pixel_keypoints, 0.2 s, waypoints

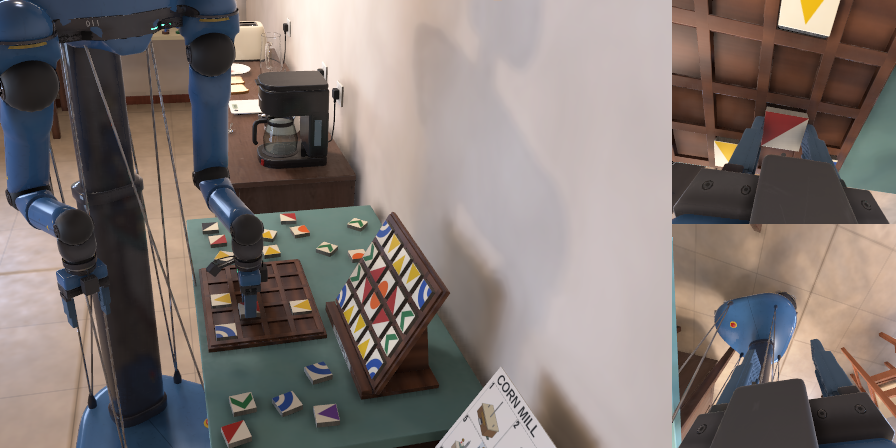R -552 201 1503, -4 87 48, -74 30 -60, 66. L -220 207 1700, -4 87 50, 24 49 -84, 49. Base. Camera 1059, 4 -87 -49

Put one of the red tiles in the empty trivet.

R246565500 L412565502415635505411613500 B500500500
